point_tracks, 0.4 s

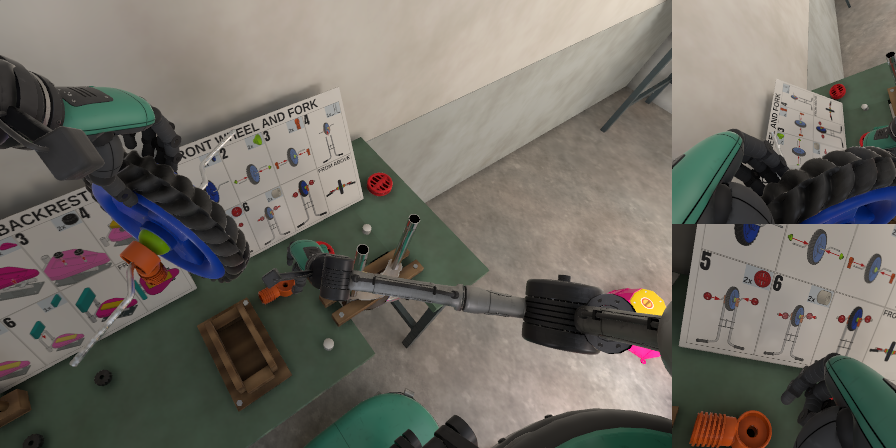R -94 110 797, -30 56 77, -22 -83 52, 34, tips 15 13 125, 15 80 126, 7 44 74, -10 40 66, -22 39 59. L -215 -53 419, -11 53 84, -45 73 -51, 44, tips 15 -17 125, 21 -76 126, 5 -76 125, -12 -76 122, -28 -71 109. Base. Camera 804, 5 -54 -84
0: (305.0, 245.3, 0.704)
1: (293.9, 285.0, 0.783)
2: (289.9, 262.6, 0.811)
3: (0.015, 0.013, 0.125)
4: (0.015, 0.080, 0.126)
5: (0.007, 0.044, 0.074)
6: (-0.010, 0.040, 0.066)
7: (-0.022, 0.039, 0.059)
10: (102.9, 89.6, 0.318)
11: (126.3, 196.2, 0.403)
12: (166.5, 158.9, 0.436)
13: (0.015, -0.017, 0.125)
14: (0.021, -0.076, 0.126)
15: (0.005, -0.076, 0.125)
16: (-0.012, -0.076, 0.122)
17: (-0.028, -0.071, 0.109)
base: (0.000, 0.000, 0.000)

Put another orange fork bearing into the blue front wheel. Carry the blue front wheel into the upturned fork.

0: (305.3, 245.3, 0.704)
1: (294.1, 285.0, 0.782)
2: (290.2, 262.6, 0.810)
5: (0.006, 0.044, 0.074)
6: (-0.009, 0.040, 0.066)
7: (-0.021, 0.039, 0.059)
10: (93.6, 99.1, 0.309)
11: (124.5, 194.7, 0.403)
12: (163.9, 170.7, 0.423)
13: (0.018, -0.064, 0.106)
14: (0.020, -0.048, 0.118)
15: (0.004, -0.061, 0.121)
16: (-0.012, -0.069, 0.121)
